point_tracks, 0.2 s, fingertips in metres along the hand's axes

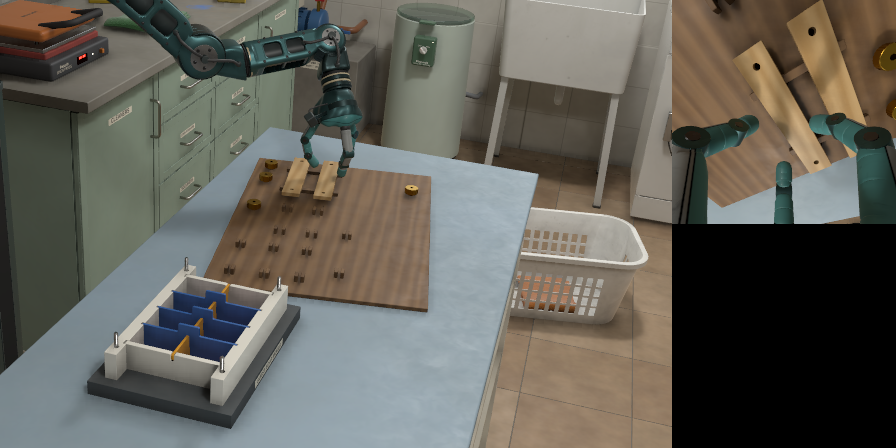R -5 -127 1959, -7 88 46, -41 -45 79, 60, tips 0 -38 152, 33 19 152, -33 19 152. Base. Camera 800, 8 -90 -44
0: (336.8, 106.8, 1.903)
1: (340.9, 169.2, 1.927)
2: (325.0, 153.9, 1.990)
3 thumb: (0.000, -0.038, 0.152)
4 index: (0.033, 0.019, 0.152)
5 middle: (-0.033, 0.019, 0.152)
base: (0.000, 0.000, 0.000)

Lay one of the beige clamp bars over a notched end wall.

0: (335.4, 117.3, 1.913)
1: (339.4, 179.3, 1.936)
2: (323.7, 163.7, 2.000)
4 index: (0.033, 0.020, 0.152)
5 middle: (-0.033, 0.020, 0.152)
